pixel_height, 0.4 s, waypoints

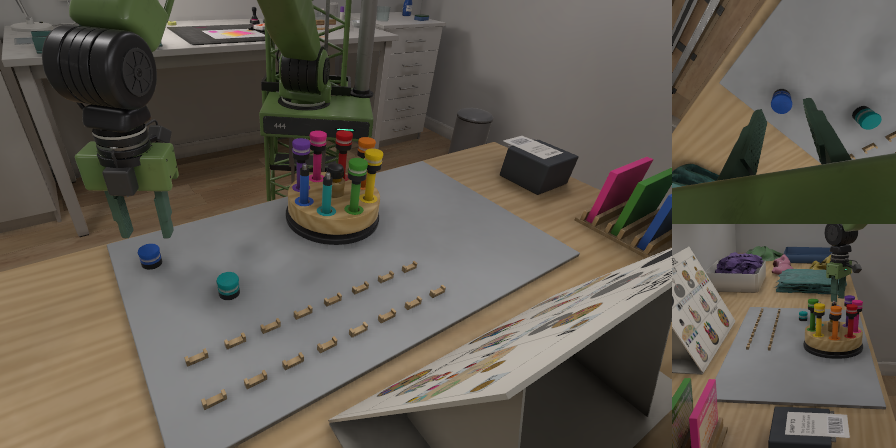R -264 377 493, 1 100 0, 100 -1 6, 49. Base. Camera 442, 3 57 82, 100 -6 0

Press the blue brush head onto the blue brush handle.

R145240053499500500501
